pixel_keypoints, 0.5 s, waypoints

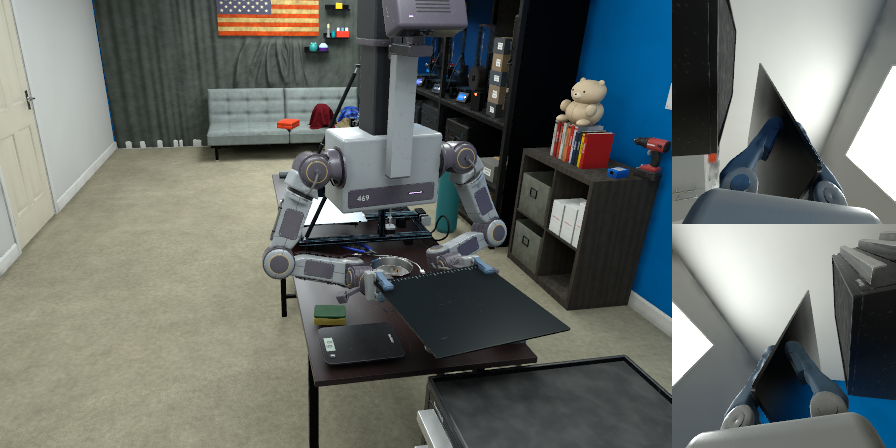R 120 156 1187, 31 7 -95, 8 99 11, 4. L 377 126 1266, 30 7 -95, -9 -99 -11, 4. Base. Camera 858, 1 -93 -38

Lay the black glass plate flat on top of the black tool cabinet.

R531584498550593499551603498 L624564499650569499650578498 B584580450
